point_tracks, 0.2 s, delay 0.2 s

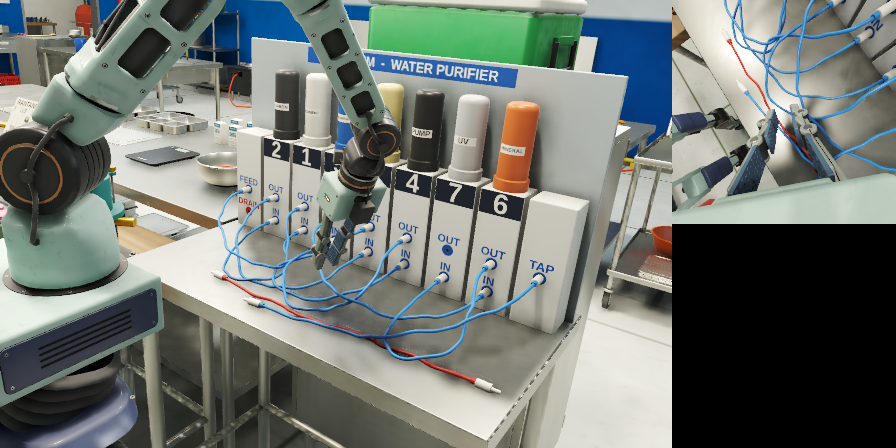R -17 58 1056, -27 71 65, 83 -17 54, 23. Base. Camera 563, 5 -93 -36
0: (344.5, 206.5, 0.979)
1: (316.1, 256.9, 1.045)
2: (335.6, 252.2, 1.068)
base: (0.000, 0.000, 0.000)

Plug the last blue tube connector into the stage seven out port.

0: (299.2, 213.0, 1.013)
1: (269.7, 264.8, 1.064)
2: (285.3, 257.7, 1.095)
